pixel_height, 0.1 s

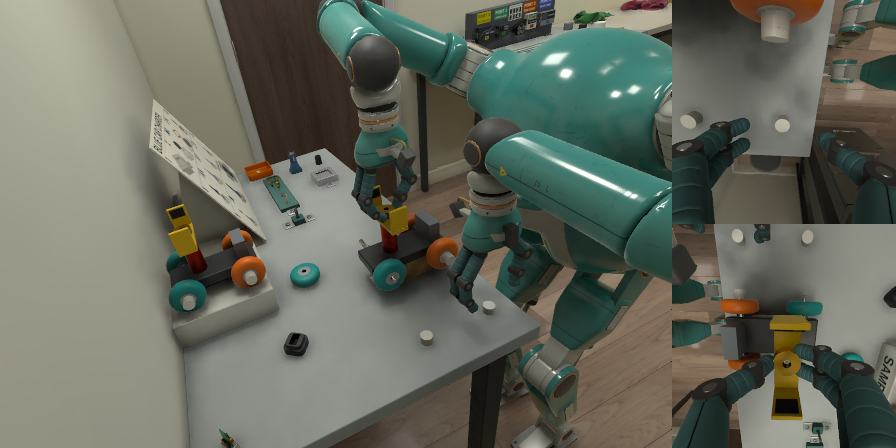R 35 340 553, 0 100 0, -89 0 -45, 18, tips 0 -17 144, 12 18 146, -12 19 146. L 176 442 435, 3 100 -7, 92 0 38, 72, tips 0 45 145, 12 -44 147, -12 -44 146. Base. Camera 489, -9 54 84, 99 16 0

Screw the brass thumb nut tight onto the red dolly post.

R387207150500533500485t500525488i500480492m500478491 L490288048500500500501t500500500i500499500m500499500 B500500500
